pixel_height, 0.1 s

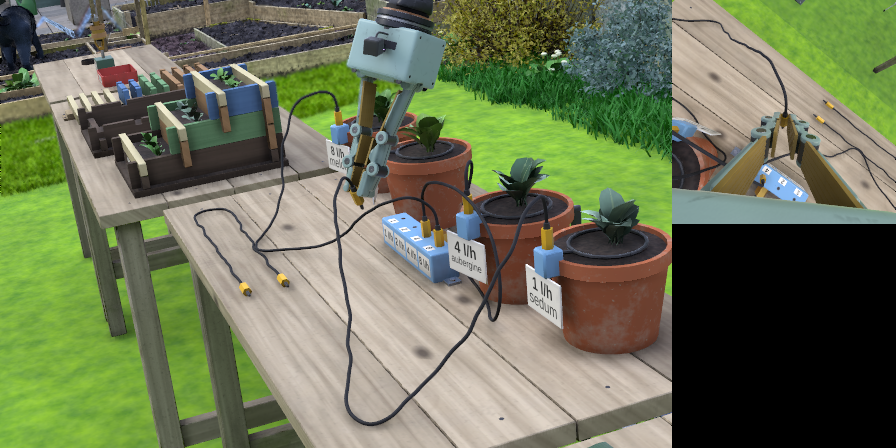R -20 498 1563, -37 91 -21, -73 -14 67, 14. Base. Camera 686, -4 34 94, 99 12 0

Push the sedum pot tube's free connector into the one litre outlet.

R367171196493517501486 B500500500
